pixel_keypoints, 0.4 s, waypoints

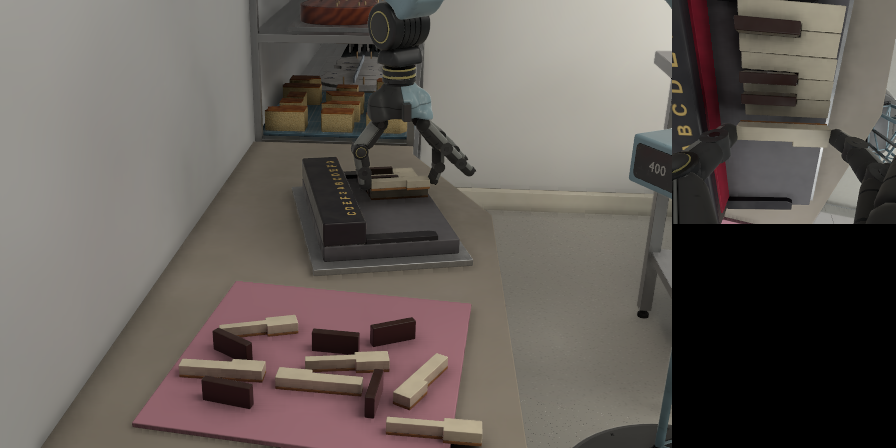R 119 -90 1552, 4 92 39, 99 -9 13, 106, tips 0 -66 176, 30 126 155, 0 63 179, -30 123 158. Base. Camera 610, 0 -92 -39

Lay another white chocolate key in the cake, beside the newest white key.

R562351508533447508591439507t500504500i500500500m500494500r500502498 B500500500
